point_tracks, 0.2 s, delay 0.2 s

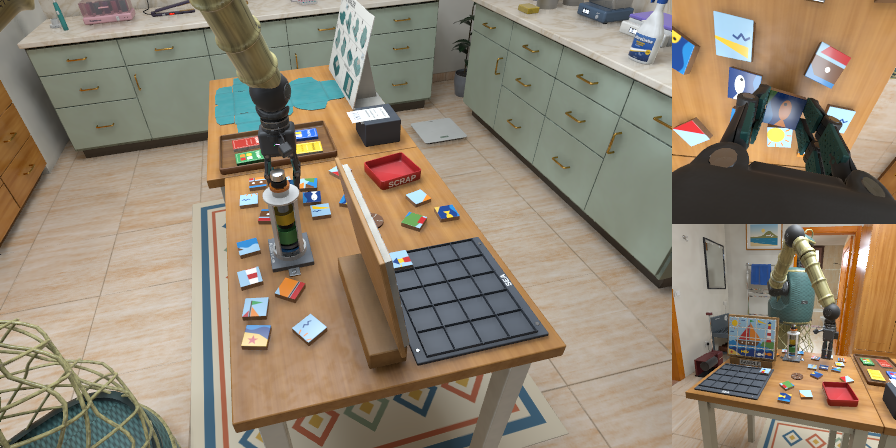R -127 -105 1071, 6 77 63, -100 8 -1, 45. Base. Camera 653, -6 -77 -63
0: (276.6, 136.6, 0.995)
1: (296.6, 179.2, 1.071)
2: (270.3, 181.3, 1.070)
base: (0.000, 0.000, 0.000)

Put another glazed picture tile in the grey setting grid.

0: (314.1, 140.7, 0.949)
1: (327.7, 188.4, 1.015)
2: (309.3, 183.6, 1.035)
